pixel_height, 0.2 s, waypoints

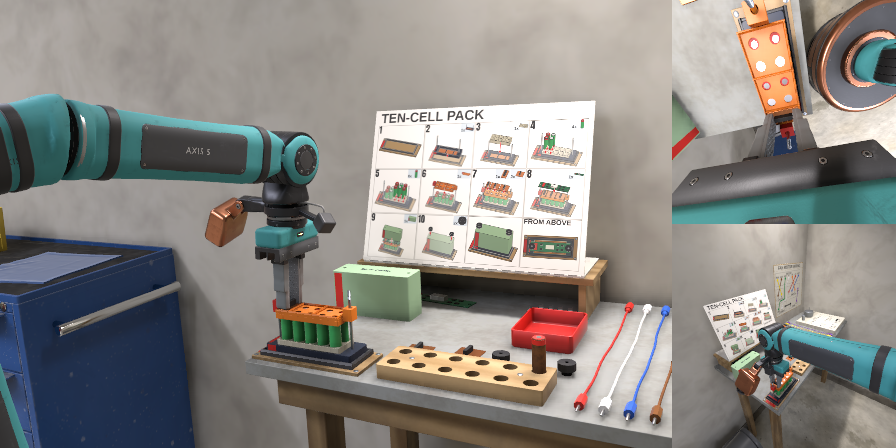R -96 318 1065, -5 100 0, -51 -3 -86, 25. Base. Camera 412, -1 19 98, 100 7 0

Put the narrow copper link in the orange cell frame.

R287298094500500495494 B500500500
